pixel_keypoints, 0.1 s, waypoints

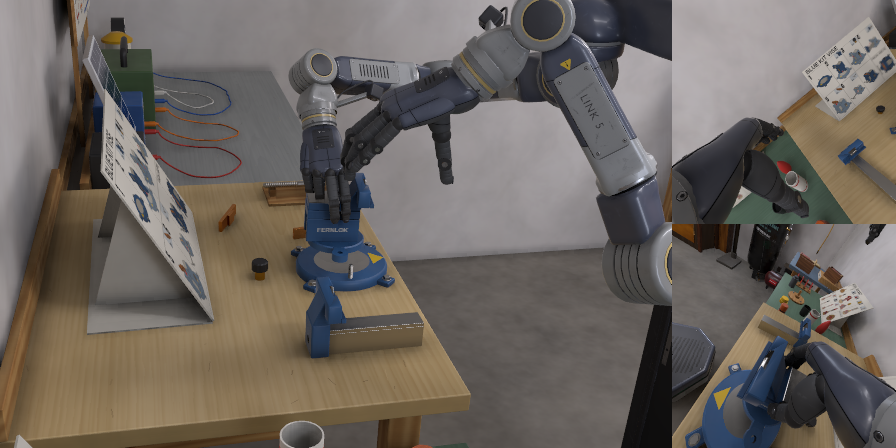R 3 -29 1397, 8 90 43, 10 42 -90, 50, tips 15 15 125, 24 79 126, 6 80 126, -10 43 55, -22 42 50. L 75 -66 977, -15 85 51, 99 12 9, 96, tips 15 12 123, 21 -106 124, 4 -106 125, -13 -107 122, -28 -104 102. Base. Camera 692, 4 -91 -42

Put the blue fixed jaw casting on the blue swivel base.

R501368510504456505510474516t504539489i498479496m500481494r500500500l501499500 L583275499610426499515406499 B500500500
